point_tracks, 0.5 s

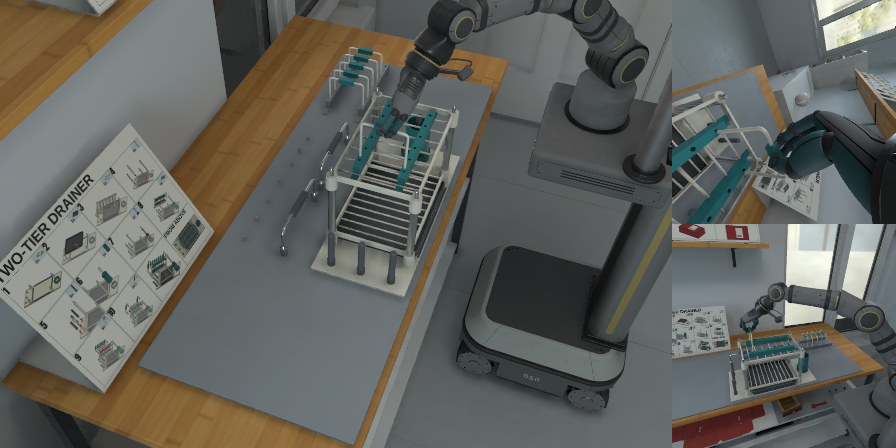R 92 -175 1264, -41 49 77, -36 69 -63, 8, tips 13 29 104, 20 49 105, 5 49 105. Base. Camera 1141, 0 -67 -74
0: (418.8, 84.5, 1.172)
1: (388.0, 122.3, 1.273)
2: (383.2, 131.5, 1.255)
3: (0.013, 0.029, 0.104)
4: (0.020, 0.049, 0.105)
5: (0.005, 0.049, 0.105)
base: (0.000, 0.000, 0.000)

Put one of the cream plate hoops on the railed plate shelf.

0: (416.3, 87.1, 1.181)
1: (385.6, 127.1, 1.279)
2: (382.3, 133.5, 1.266)
3: (0.013, 0.038, 0.101)
4: (0.019, 0.045, 0.104)
5: (0.005, 0.044, 0.103)
